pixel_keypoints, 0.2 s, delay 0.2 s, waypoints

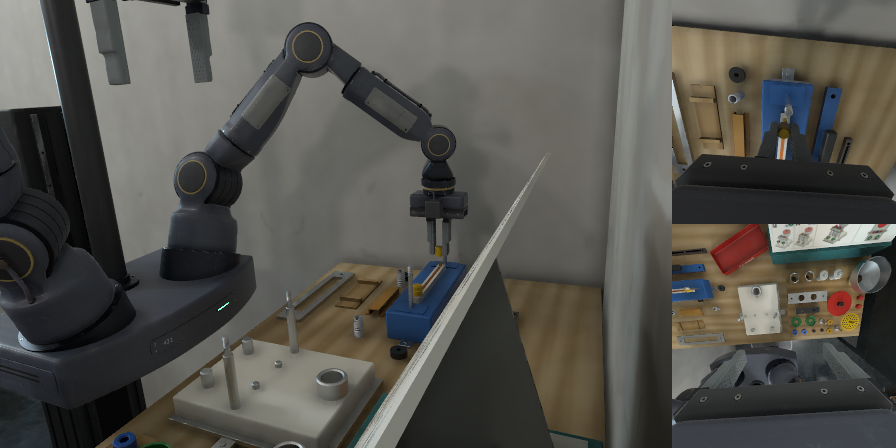R -182 -162 525, 7 96 26, -44 26 -86, 110. L 219 52 1050, 7 96 26, 89 6 -45, 17. Base. Camera 445, -7 -96 -26

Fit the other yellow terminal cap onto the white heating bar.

R309112499 L601457502607539506598538498 B501501501
